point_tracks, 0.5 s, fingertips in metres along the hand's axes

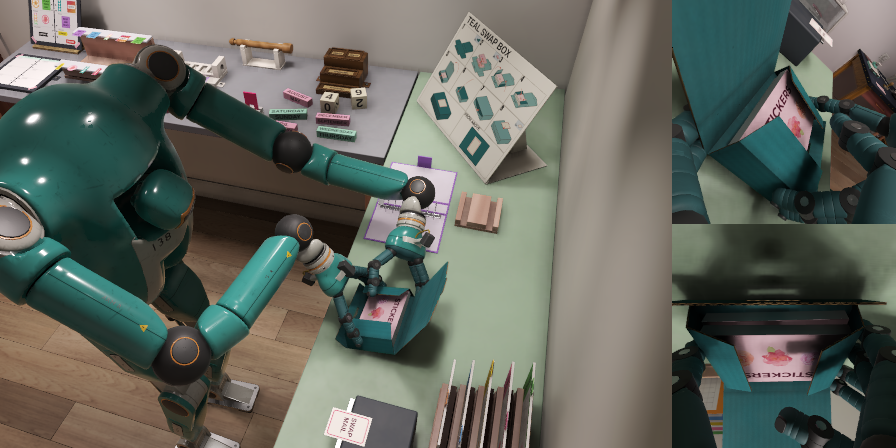R 66 173 1140, 62 66 42, 30 -70 65, 126, tips 0 -78 144, 12 67 148, -12 64 149. L 117 148 1120, -25 92 -30, -86 -36 -36, 90, tips 0 51 145, 12 -54 146, -12 -58 145. Base. Camera 989, -5 -68 -73
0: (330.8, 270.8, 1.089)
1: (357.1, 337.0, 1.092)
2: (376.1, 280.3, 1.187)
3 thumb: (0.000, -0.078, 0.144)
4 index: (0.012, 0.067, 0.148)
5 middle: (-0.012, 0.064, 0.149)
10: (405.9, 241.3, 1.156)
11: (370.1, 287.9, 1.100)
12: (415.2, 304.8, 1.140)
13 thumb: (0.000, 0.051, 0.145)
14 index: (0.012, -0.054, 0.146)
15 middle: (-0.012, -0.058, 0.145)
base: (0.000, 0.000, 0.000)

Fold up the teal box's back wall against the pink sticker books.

0: (330.9, 274.4, 1.095)
1: (358.3, 336.8, 1.105)
2: (374.3, 285.4, 1.191)
3 thumb: (0.000, -0.050, 0.152)
4 index: (0.012, 0.054, 0.152)
5 middle: (-0.012, 0.051, 0.151)
10: (410.9, 240.2, 1.156)
11: (385.9, 288.8, 1.096)
12: (414.1, 301.0, 1.130)
13 thumb: (0.000, 0.033, 0.145)
14 index: (0.012, -0.040, 0.147)
15 middle: (-0.012, -0.042, 0.147)
